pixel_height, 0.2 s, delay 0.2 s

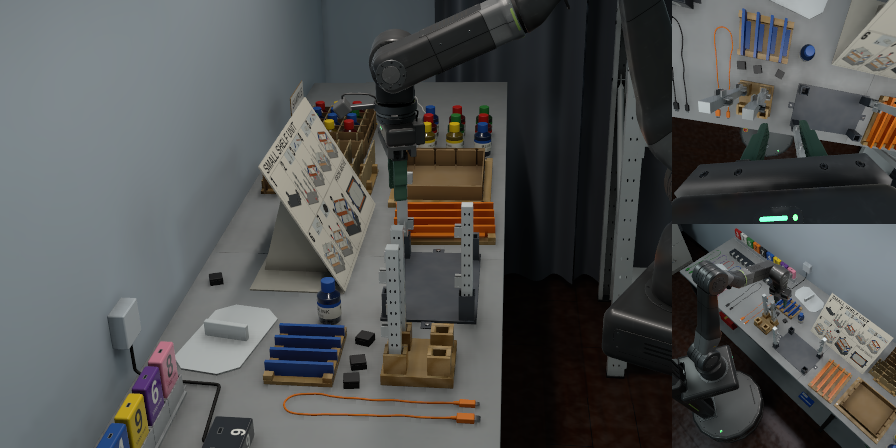R 69 646 1526, 0 100 0, -11 0 99, 44. Base. Camera 936, -2 42 91, 100 5 0

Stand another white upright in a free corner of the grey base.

R397204285499531500500
